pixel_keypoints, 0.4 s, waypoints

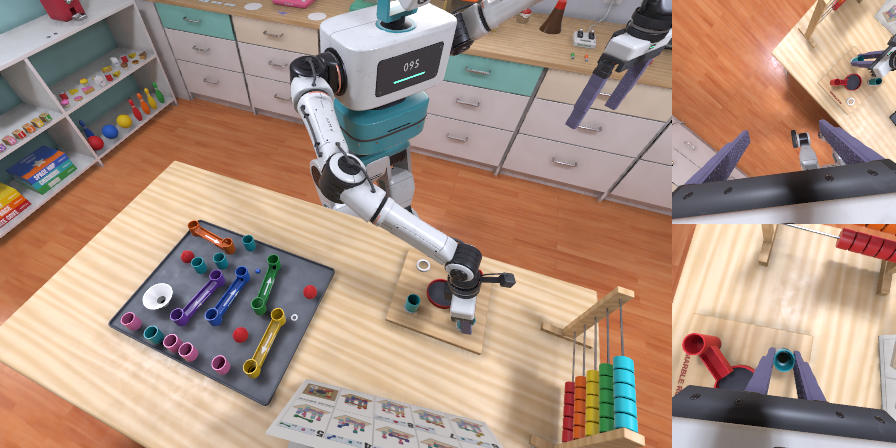R 335 250 881, 29 67 68, -34 74 -58, 32. L 576 -250 772, 2 62 78, -86 40 -30, 128. Base. Camera 899, -2 -62 -78

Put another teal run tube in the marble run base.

R628609501631628506627664496 L789252500 B500500500
